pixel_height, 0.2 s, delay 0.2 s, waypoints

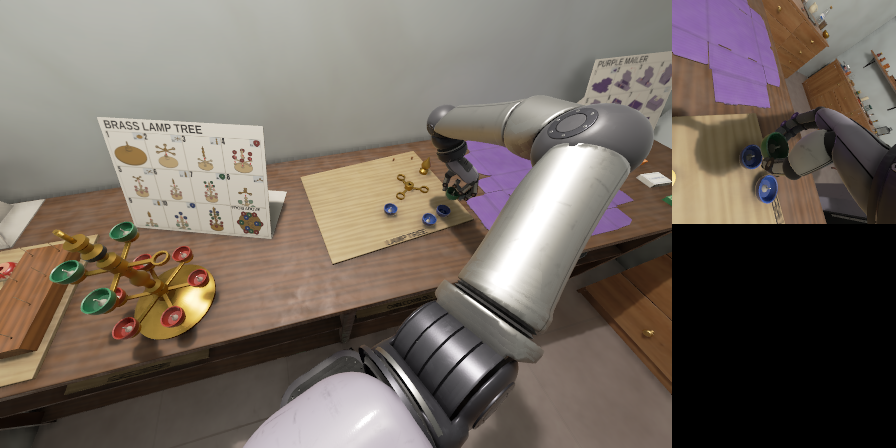R 327 450 437, 0 100 1, 81 0 -59, 34, tips 13 16 104, 20 62 105, 5 62 105, -8 34 48. Base. Head -31 54. Camera 556, 0 81 59, 100 0 0

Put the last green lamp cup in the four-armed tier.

R434188131499478500486t501512498i499495499m500494499r500501499 B500500500
